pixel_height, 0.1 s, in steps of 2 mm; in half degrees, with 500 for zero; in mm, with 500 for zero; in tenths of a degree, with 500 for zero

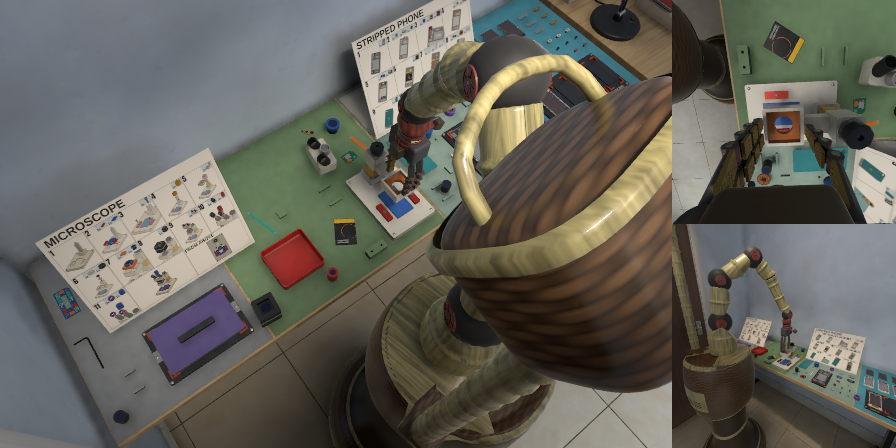R 199 1145 732, 0 100 0, -59 0 81, 65. Base. Camera 2092, 3 89 46, 100 -3 0

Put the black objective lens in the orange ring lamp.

R400171483500500500490 B500500500
